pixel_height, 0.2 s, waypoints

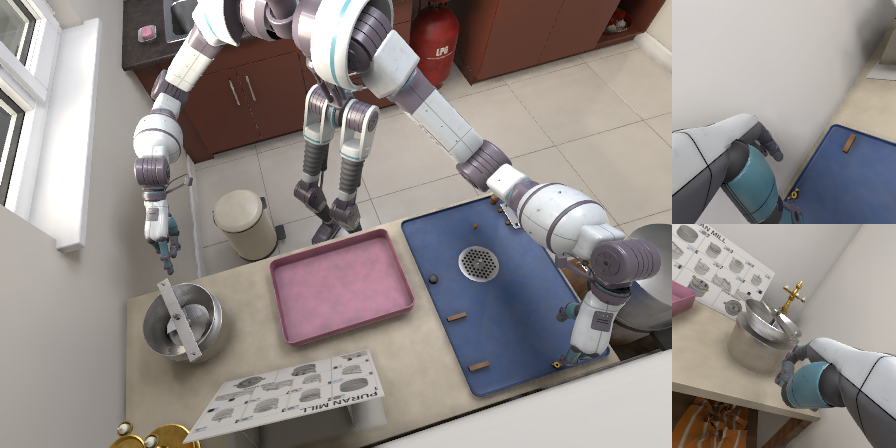R -604 1010 523, -1 97 -26, -5 -26 -97, 0, tips 45 96 117, 40 136 150, 8 50 80. L 447 936 214, 1 100 9, 20 -9 98, 49, tips 22 -11 153, 22 -106 155, 8 -54 93. Base. Camera 1113, -8 86 50, 100 9 0

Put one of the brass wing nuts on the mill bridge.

R173250102500500500500t500500500i500499500m500500500 L569342133500495499499t500500500i500501499m500500500 B500500500
